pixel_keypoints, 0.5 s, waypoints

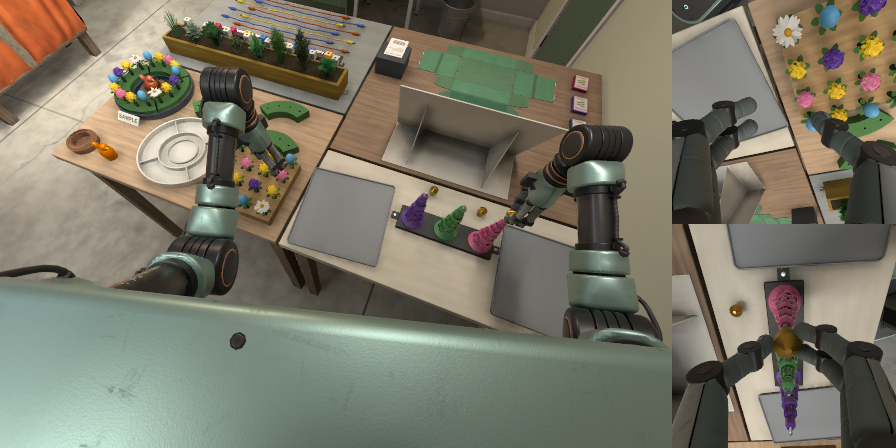R 437 -29 689, 0 44 90, -38 83 -40, 18, tips 0 -17 145, 12 17 146, -12 19 146. L -177 -160 729, 8 36 93, -74 -60 30, 50, tips 0 34 146, 12 -33 147, -12 -33 147. Base. Camera 815, 0 -44 -90

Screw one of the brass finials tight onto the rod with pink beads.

R707442515676477508674488517t500512495i500491497m500490497 L414360500421395501441418498t500500500i500500500m500500500
